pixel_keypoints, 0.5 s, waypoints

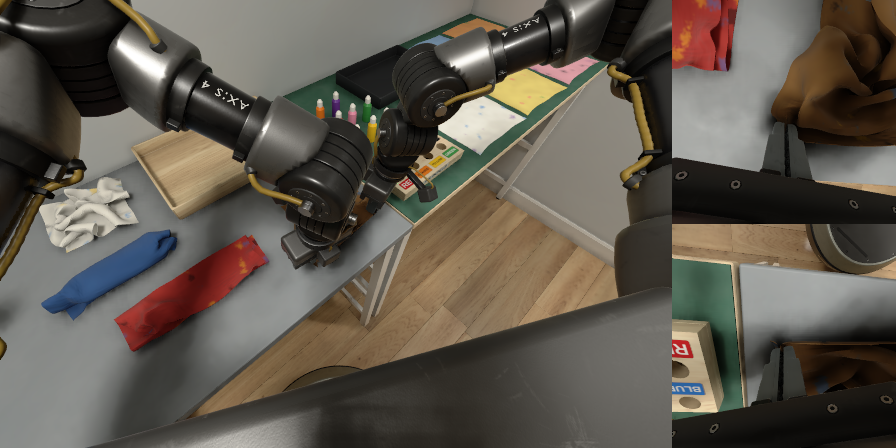R 81 -41 619, -15 50 86, -51 71 -50, 2. L -42 61 548, -12 41 91, 82 -47 32, 2. Base. Head -14 55. Camera 514, 0 -57 -82

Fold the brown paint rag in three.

R544371418534432433525444428 L459456412470503429457515424 B500500500
